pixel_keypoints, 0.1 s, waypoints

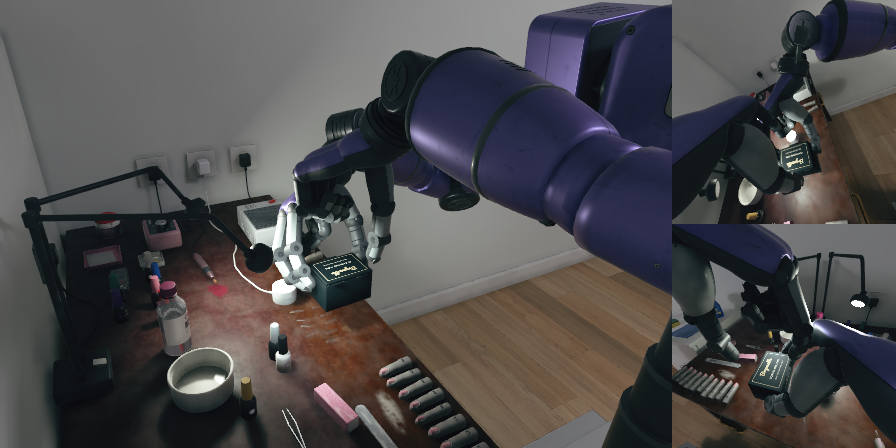R -4 93 938, 29 95 -13, -87 21 -44, 96, tips 27 21 218, 41 143 220, 10 143 219, -18 75 98, -39 73 89. L 22 23 879, -2 89 46, 70 34 -63, 65, tips 26 -19 218, 27 -144 219, 11 -76 130, -17 -70 116, -37 -68 104. Camera 644, 2 -89 -46

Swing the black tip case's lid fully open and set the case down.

R480483500519560497474579504t503538494i499480498m500482496r500500500l501499500 L512456532528555530494528532t500500500i500500500m500499500r500500499l500500500
